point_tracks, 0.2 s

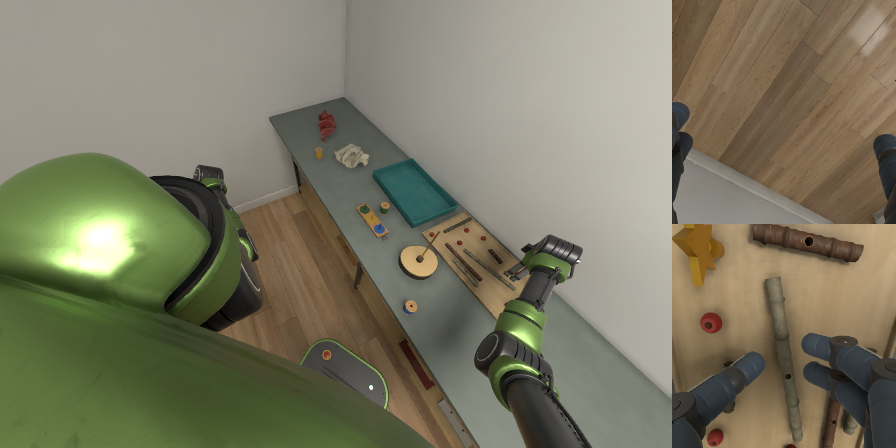R 643 172 810, -3 58 81, -80 47 -37, 26, tips 0 -23 146, 12 21 147, -12 21 147. L -485 8 943, 0 57 82, -53 70 -48, 126, tips 0 75 145, 12 -74 147, -12 -74 147. Base. Camera 856, 0 -56 -83
0: (538.4, 255.1, 0.713)
1: (516.0, 267.1, 0.819)
2: (509.5, 274.1, 0.802)
3: (0.000, -0.023, 0.146)
4: (0.012, 0.021, 0.147)
5: (-0.012, 0.021, 0.147)
10: (206.1, 207.1, 0.844)
11: (205.7, 237.6, 0.908)
12: (232.7, 213.1, 0.978)
13: (0.000, 0.075, 0.145)
14: (0.012, -0.074, 0.147)
15: (-0.012, -0.074, 0.147)
base: (0.000, 0.000, 0.000)

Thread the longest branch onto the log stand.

0: (531.1, 259.9, 0.740)
1: (510.4, 270.8, 0.846)
2: (503.9, 277.7, 0.829)
3: (0.000, -0.022, 0.145)
